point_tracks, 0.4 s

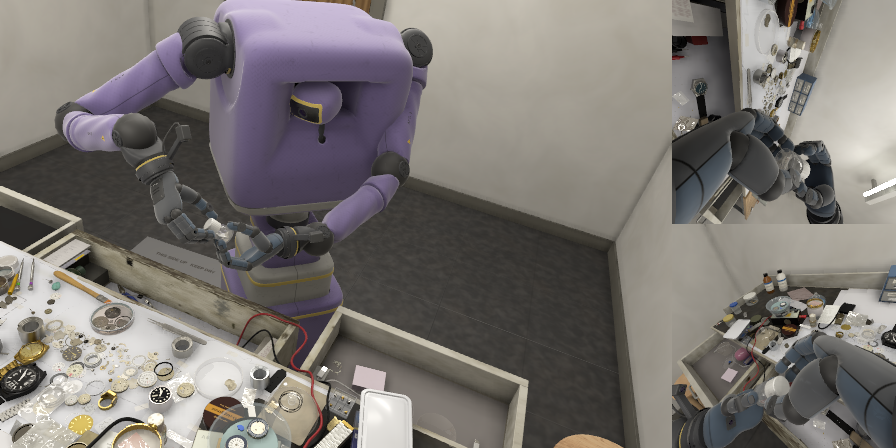R -231 2 908, 66 52 54, -8 76 -64, 31, tips 17 17 106, 26 63 107, 7 63 107. L -201 23 932, -67 -53 -52, 53 -83 16, 21, tips 16 -20 105, 26 -57 106, 7 -57 106. Camera 720, 14 -82 -56
0: (149.1, 186.6, 0.843)
1: (209.8, 213.3, 0.924)
2: (202.9, 235.1, 0.892)
3: (0.017, 0.017, 0.106)
4: (0.026, 0.063, 0.107)
5: (0.007, 0.063, 0.107)
10: (273.8, 267.0, 0.995)
11: (232.5, 226.3, 0.935)
12: (219.7, 245.0, 0.929)
13: (0.016, -0.020, 0.105)
14: (0.026, -0.057, 0.106)
15: (0.007, -0.057, 0.106)

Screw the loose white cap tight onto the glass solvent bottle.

0: (148.3, 186.5, 0.843)
1: (204.5, 217.6, 0.929)
2: (207.1, 230.8, 0.886)
10: (274.2, 267.2, 0.994)
11: (230.5, 230.3, 0.932)
12: (222.1, 241.9, 0.930)
13: (0.015, -0.039, 0.099)
14: (0.026, -0.043, 0.100)
15: (0.007, -0.050, 0.103)
